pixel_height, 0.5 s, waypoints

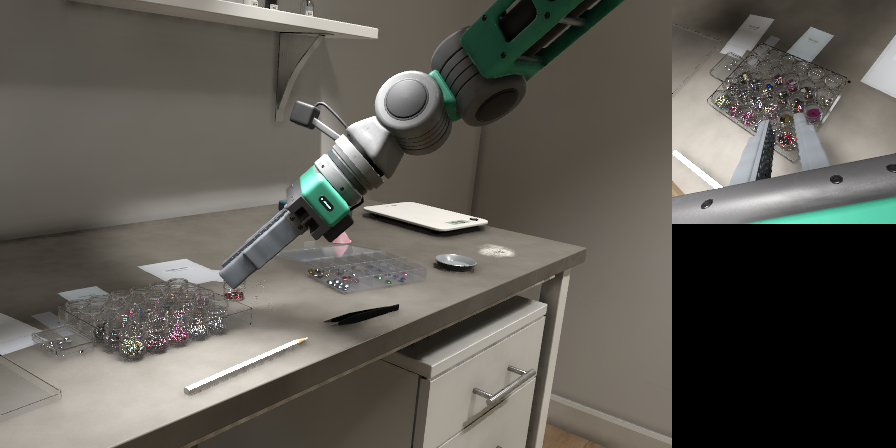R -96 217 696, -70 71 -6, -8 0 100, 24. Camera 282, 2 22 98, 100 -8 0

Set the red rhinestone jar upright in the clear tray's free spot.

R234280052500499500493
